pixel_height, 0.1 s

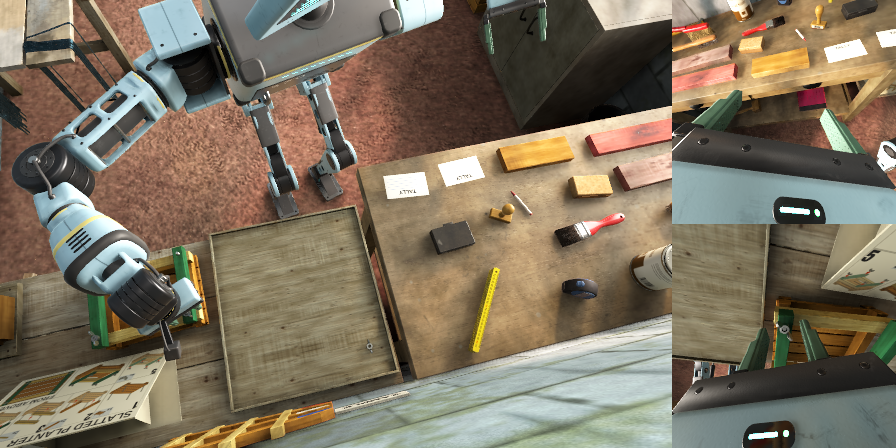R -284 833 95, -1 100 1, -82 0 -58, 44. L 484 781 765, 26 58 -78, -92 39 -2, 110. Base. Camera 964, 3 94 33, 100 -3 0

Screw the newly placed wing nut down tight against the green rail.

R184311131500500500460 B500500500
